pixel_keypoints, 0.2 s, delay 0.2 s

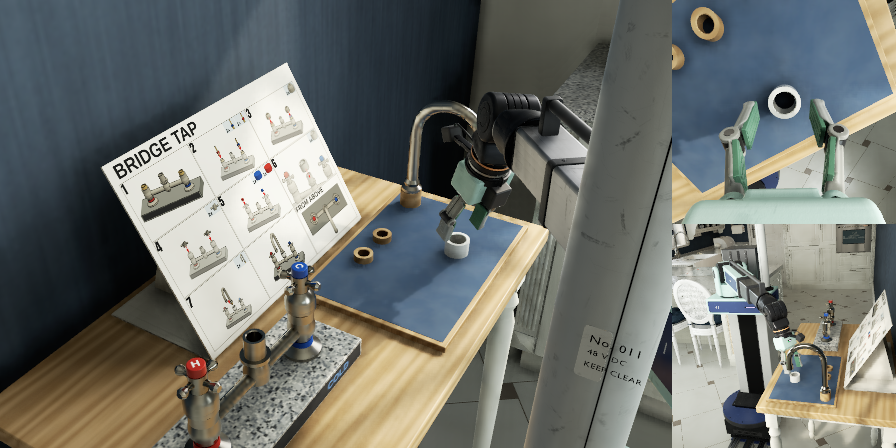R 201 2 1185, -16 65 75, 86 -28 42, 55. Camera 724, 0 -83 -55

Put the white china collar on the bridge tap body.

R643449518
